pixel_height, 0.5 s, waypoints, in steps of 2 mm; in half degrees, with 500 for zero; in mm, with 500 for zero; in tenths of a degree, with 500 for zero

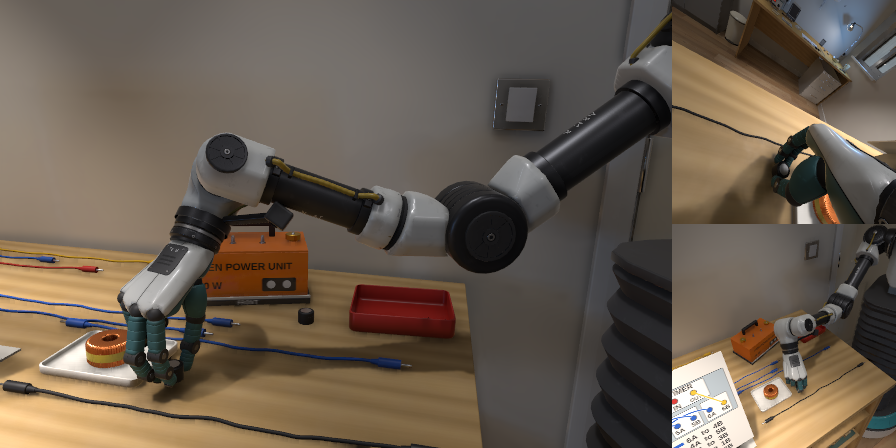R -175 293 511, 0 100 0, -49 0 -87, 17, tips 15 30 124, 24 60 126, 7 62 125, -10 43 56, -22 42 51. Base. Camera 1138, 1 23 97, 100 -3 0

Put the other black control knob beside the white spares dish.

R174375417500500500485t501511497i499494498m500493497r500500500l500500500 B500500500
